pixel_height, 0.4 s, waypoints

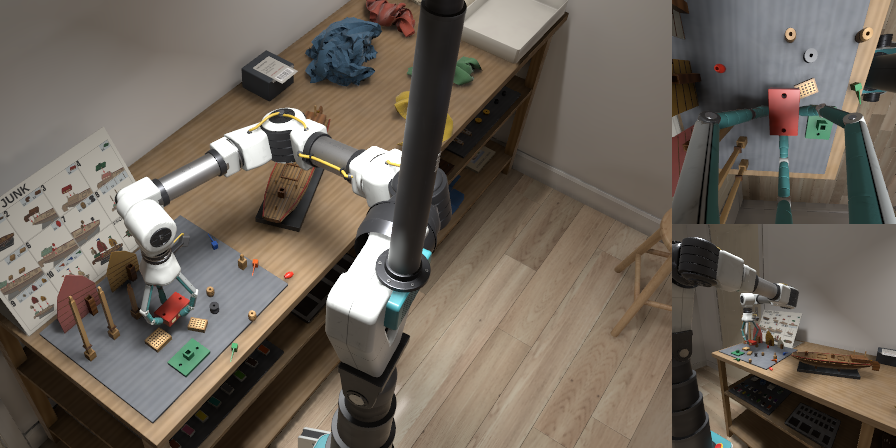R -309 1437 965, 0 100 0, 47 0 -88, 46, tips 0 -31 199, 26 16 199, -24 14 199. Base. Camera 1524, 3 76 65, 100 -5 0

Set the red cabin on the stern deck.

R208264117500493499486t500505499i494494499m505497499 B500500500
